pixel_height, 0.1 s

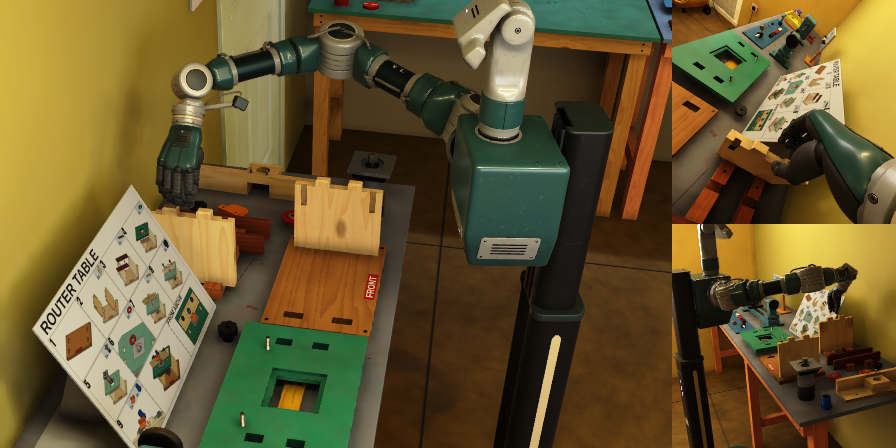R -254 942 1537, 1 100 1, -15 1 -99, 27, tips 15 26 125, 21 67 125, 4 68 125, -13 68 122, -28 70 109. Base. Camera 1172, 2 55 84, 100 -3 0

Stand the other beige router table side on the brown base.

R188196225500500501501t500500500i500500500m500499500r500501500l500500500
